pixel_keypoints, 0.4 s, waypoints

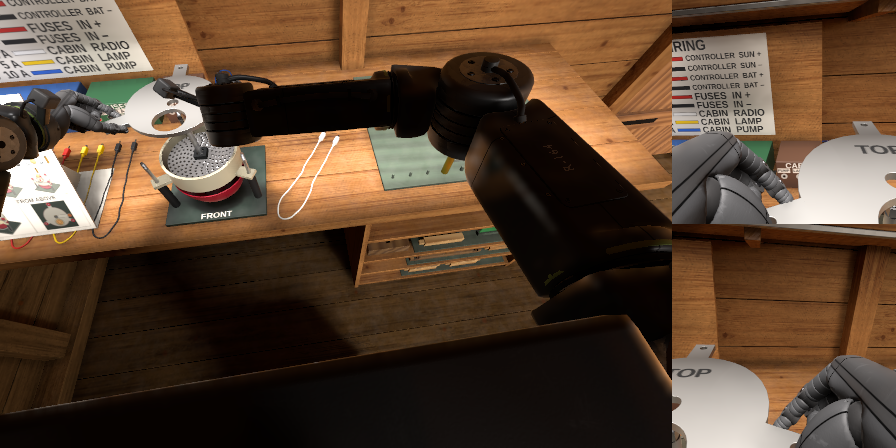R -212 -203 534, -57 14 81, 29 -89 36, 12, tips 13 21 105, 13 54 106, 6 38 53, -9 36 47, -18 35 43. L -388 -182 519, 46 1 89, 54 79 -29, 11, tips 12 -23 104, 13 -56 105, 5 -38 53, -8 -36 47, -18 -35 43. Base. Camera 1446, 0 -50 -87

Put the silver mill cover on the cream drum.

R413330608392375595396364585t501526491i505473488m500500500r500499500l500500500 L222358618303390599300380591t502476491i505524490m500500500r500501500l501501501 B500500500
